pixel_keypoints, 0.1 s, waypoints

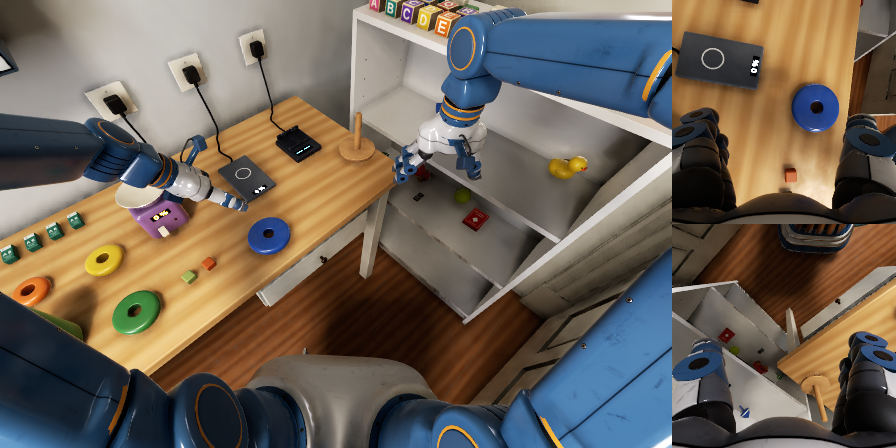R 191 -101 534, 1 57 82, -100 -3 4, 115, tips 0 -72 116, 15 70 117, -15 70 117. L -258 -69 615, 40 18 90, 80 42 -43, 115, tips 0 72 116, 15 -71 117, -15 -71 117. Camera 616, -1 -57 -82

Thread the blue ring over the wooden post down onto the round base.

R621334500636420500564417500 L329433505401476496367438503
